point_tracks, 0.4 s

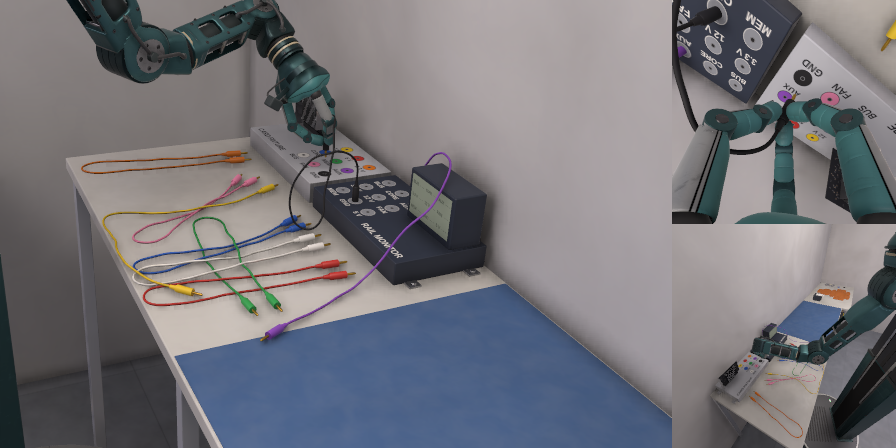R -20 -159 1565, 37 81 46, -47 -27 84, 7, tips 0 -11 152, 10 6 150, -11 6 151. Base. Camera 677, 6 -89 -45
0: (298.5, 76.5, 1.509)
1: (327.6, 136.6, 1.553)
2: (320.7, 133.9, 1.576)
3: (0.000, -0.011, 0.152)
4: (0.010, 0.006, 0.150)
5: (-0.011, 0.006, 0.151)
base: (0.000, 0.000, 0.000)

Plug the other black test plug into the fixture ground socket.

0: (299.7, 88.0, 1.527)
1: (326.8, 147.9, 1.570)
2: (321.6, 146.3, 1.586)
3: (0.000, -0.002, 0.147)
4: (0.000, 0.000, 0.145)
5: (0.001, -0.001, 0.144)
